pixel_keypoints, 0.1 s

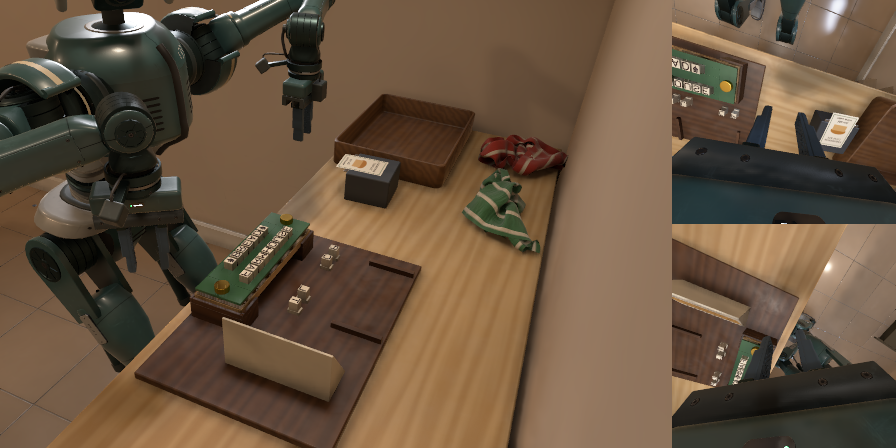R -265 51 787, -6 83 55, -97 9 -23, 33. L -71 -196 1178, -6 83 55, 33 -51 80, 33. Base. Camera 715, 6 -83 -55

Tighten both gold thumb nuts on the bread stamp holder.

done
